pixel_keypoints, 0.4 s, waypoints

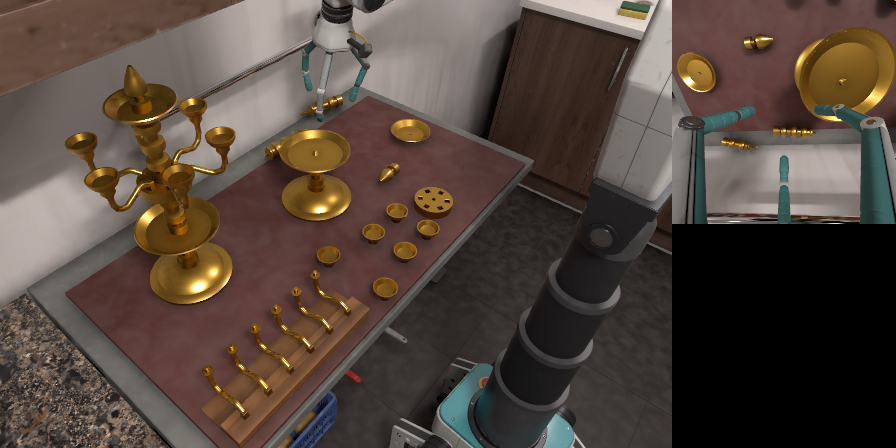R -18 -274 1112, -10 59 80, -96 16 -23, 101, tips 0 -56 199, 51 29 199, -49 28 199. Base. Camera 791, 1 -71 -70

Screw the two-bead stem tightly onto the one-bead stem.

R505246595503285598488318589t500520500i484490500m517490500 B500500500
